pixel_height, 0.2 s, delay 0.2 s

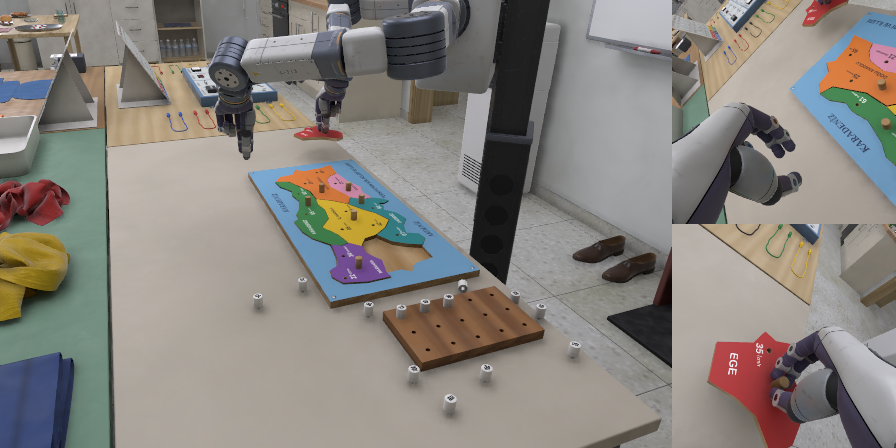R -28 468 1522, -1 100 0, -26 0 97, 6, tips 15 37 124, 24 59 125, 6 57 125, -10 41 58, -22 41 53. L -184 380 1080, 0 100 0, 19 0 -98, 23, tips 15 -27 125, 24 -66 125, 7 -66 125, -10 -40 66, -21 -39 60. Base. Camera 549, 1 46 89, 100 -1 0

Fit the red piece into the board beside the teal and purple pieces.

R324127081500500500494t501510496i499494498m500495497r499502498l500501498 L245148169500500500501t500500500i501499500m500500500r500500500l499500500 B500501504
